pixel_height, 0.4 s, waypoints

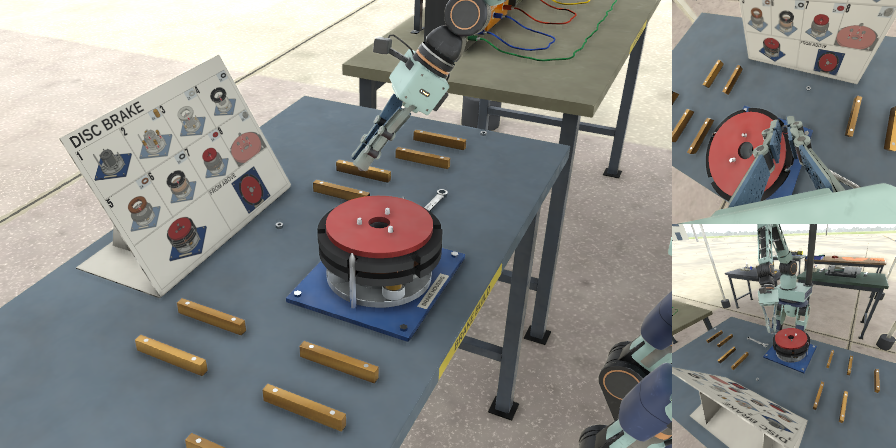R 34 569 1115, -57 82 -6, -11 0 99, 12. Base. Camera 758, -1 53 84, 100 3 0

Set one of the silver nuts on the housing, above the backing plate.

R362183179500488499497 B500500500
